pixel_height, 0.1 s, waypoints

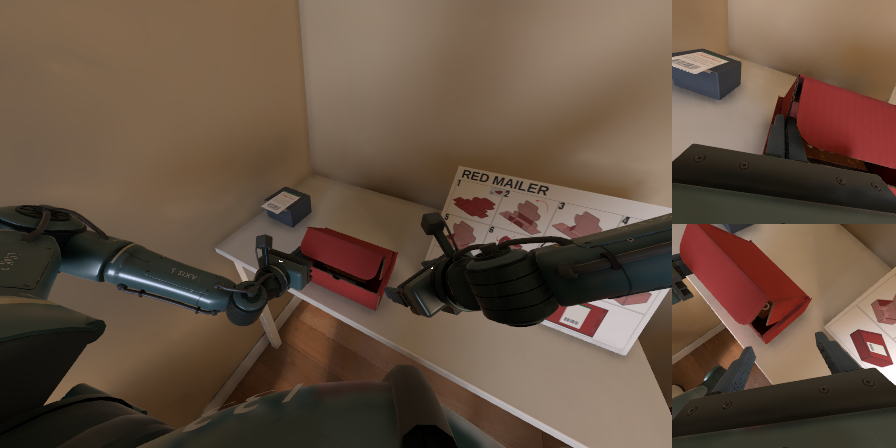R 141 356 256, -15 79 60, 84 -21 49, 84. L -70 416 394, 42 24 87, 90 -5 -42, 2. Base. Camera 512, 0 65 76, 100 0 0

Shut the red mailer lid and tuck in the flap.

R406264175470468487500 L307247096499500500501 B500499500
